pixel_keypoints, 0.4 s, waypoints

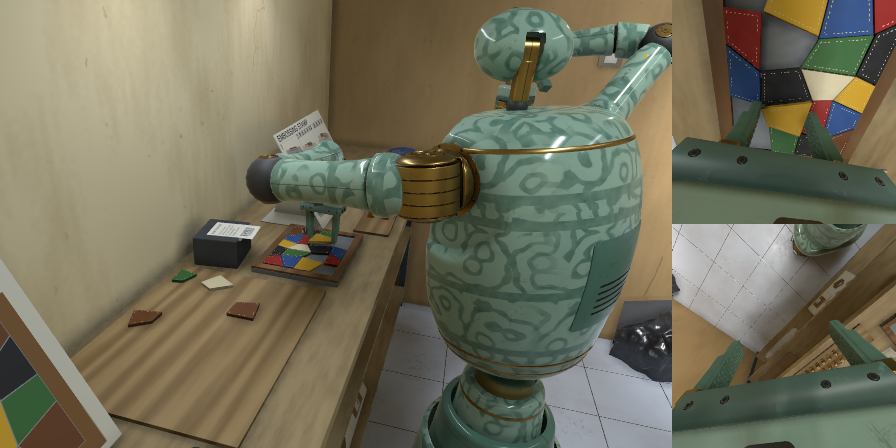R 464 -247 1301, -4 92 40, -77 22 -60, 110. L -36 31 1276, -4 92 40, -93 -18 32, 57. Base. Camera 585, 4 -92 -40

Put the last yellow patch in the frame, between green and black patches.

R680292500 L487453501473513500497520502 B500500500
